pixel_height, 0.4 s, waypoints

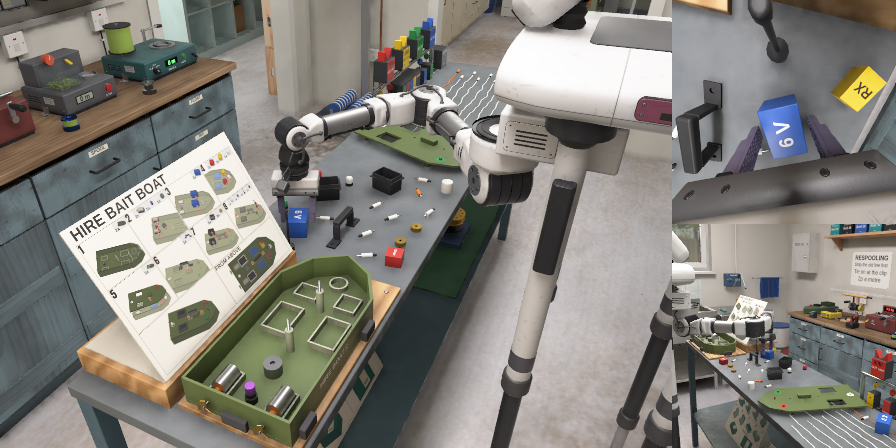R -109 750 1184, 1 100 0, -100 1 4, 63. Base. Camera 790, -1 55 84, 100 2 0

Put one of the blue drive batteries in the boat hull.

R297216040500500500473
